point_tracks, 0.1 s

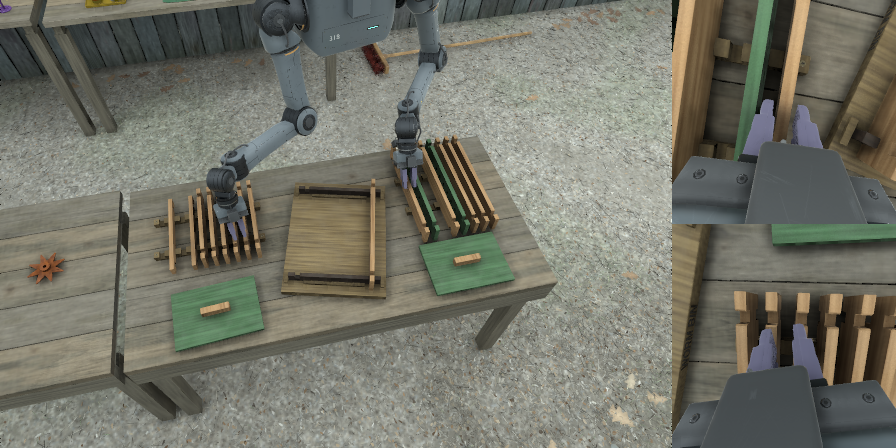R -321 32 1550, 14 79 59, -91 33 -24, 21. L 265 -146 1705, 11 89 43, -98 18 -12, 24. Base. Camera 1390, 0 -57 -82
0: (227.9, 202.9, 1.478)
1: (243.7, 230.6, 1.554)
2: (231.7, 234.8, 1.545)
10: (406.6, 150.9, 1.653)
11: (402.3, 183.7, 1.703)
12: (413.8, 181.7, 1.708)
base: (0.000, 0.000, 0.000)

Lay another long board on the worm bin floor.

0: (227.9, 202.9, 1.478)
1: (243.8, 230.6, 1.554)
2: (231.7, 234.9, 1.545)
10: (406.5, 151.4, 1.656)
11: (402.2, 184.1, 1.705)
12: (413.7, 182.0, 1.711)
